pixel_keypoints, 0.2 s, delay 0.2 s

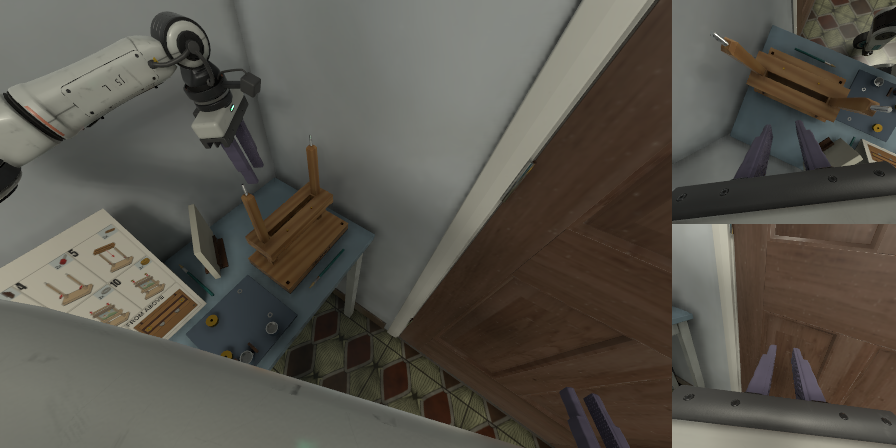R 414 298 428, 25 -56 79, 97 20 -16, 26. L -187 -122 581, 14 55 82, -8 84 -54, 40. Base. Head 14 53. Camera 1354, 0 -61 -80

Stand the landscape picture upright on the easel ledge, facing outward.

R790887500728755500758768500 L364364489385445492399421483 B500500500
